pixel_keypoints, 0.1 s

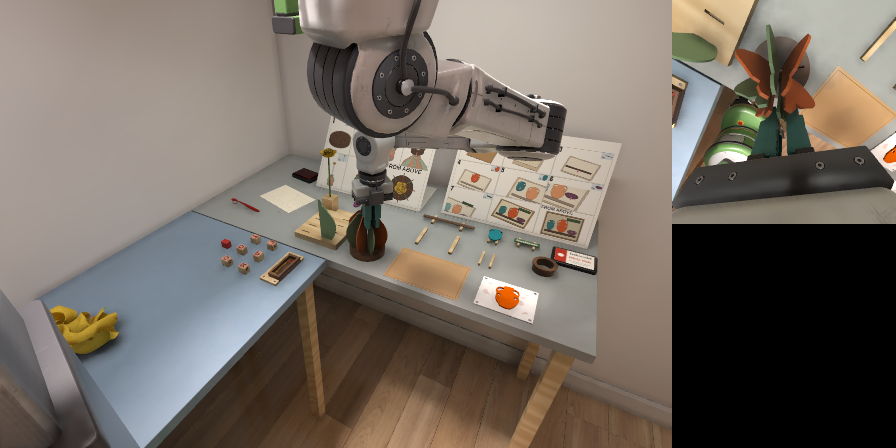R 95 -5 960, 4 83 55, 97 -15 16, 13. Base. Camera 1452, -4 -83 -55

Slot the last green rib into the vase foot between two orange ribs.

R535422485528485486540482486 B500500500
